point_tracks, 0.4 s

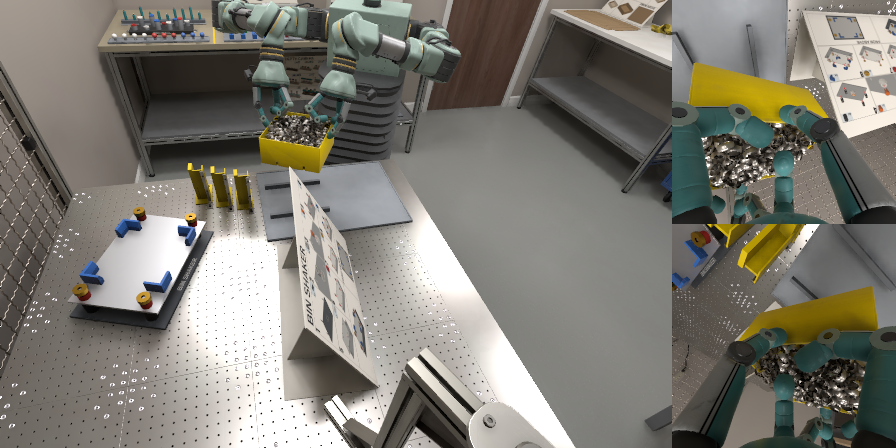R -176 -272 994, -8 95 30, 92 -5 39, 13, tips 0 -5 149, 17 10 108, -16 10 108. L -18 -239 972, -23 92 32, 70 38 -60, 12, tips 0 3 148, 17 -9 108, -16 -10 108. Base. Camera 767, 6 -72 -69
0: (270.3, 72.8, 0.958)
1: (263.1, 120.6, 0.988)
2: (275.3, 121.3, 1.001)
3: (0.000, -0.005, 0.149)
4: (0.017, 0.010, 0.108)
5: (-0.016, 0.010, 0.108)
10: (338.8, 83.5, 0.933)
11: (332.4, 132.8, 0.962)
12: (324.1, 129.9, 0.982)
13: (0.000, 0.003, 0.148)
14: (0.017, -0.009, 0.108)
15: (-0.016, -0.010, 0.108)
base: (0.000, 0.000, 0.000)

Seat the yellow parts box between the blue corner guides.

0: (275.3, 70.6, 0.954)
1: (266.5, 118.7, 0.981)
2: (283.2, 119.4, 0.999)
3: (0.000, 0.024, 0.128)
4: (0.016, 0.010, 0.108)
10: (336.0, 80.2, 0.933)
11: (330.4, 130.0, 0.958)
12: (318.6, 125.7, 0.986)
13: (0.000, -0.025, 0.128)
15: (-0.017, -0.010, 0.108)
base: (0.057, -0.097, 0.003)
